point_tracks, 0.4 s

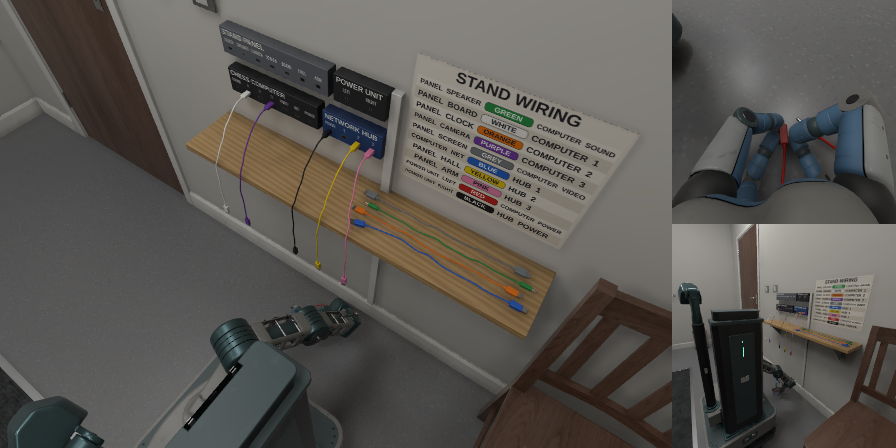R -170 411 1782, -73 37 58, 53 -23 82, 17, tips 0 -14 157, 21 0 124, 0 22 157, -22 0 157. Base. Camera 1693, 0 -61 -80
0: (313.4, 318.8, 1.713)
1: (289.5, 328.3, 1.767)
2: (295.1, 324.4, 1.798)
3: (0.000, -0.014, 0.157)
4: (0.021, 0.000, 0.124)
5: (0.000, 0.022, 0.157)
6: (-0.022, 0.000, 0.157)
base: (0.000, 0.000, 0.000)

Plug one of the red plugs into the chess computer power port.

0: (313.3, 319.2, 1.716)
1: (290.7, 327.8, 1.777)
2: (293.8, 325.7, 1.793)
3: (0.000, -0.015, 0.157)
4: (0.021, 0.000, 0.125)
5: (0.000, 0.015, 0.156)
6: (-0.009, 0.000, 0.152)
